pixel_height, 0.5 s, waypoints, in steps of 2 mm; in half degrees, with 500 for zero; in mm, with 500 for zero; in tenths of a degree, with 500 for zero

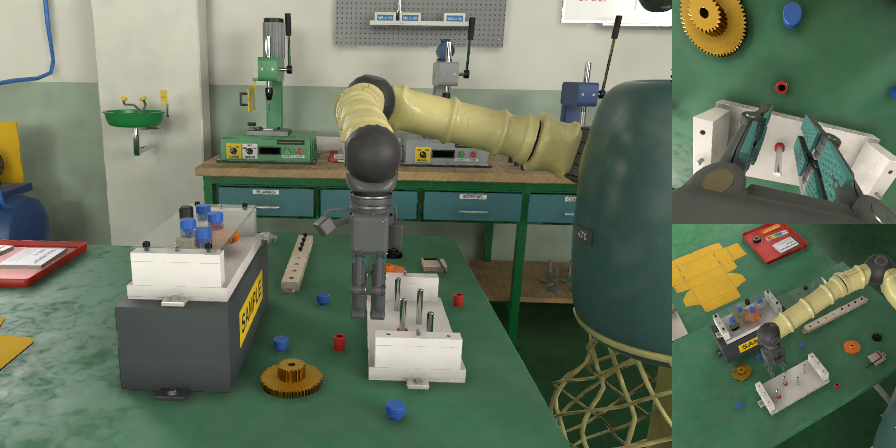R 56 345 867, 0 100 0, 9 0 100, 40. Base. Camera 1271, 0 25 97, 100 -2 0

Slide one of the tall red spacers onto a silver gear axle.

R329307458500509500500 B501500500
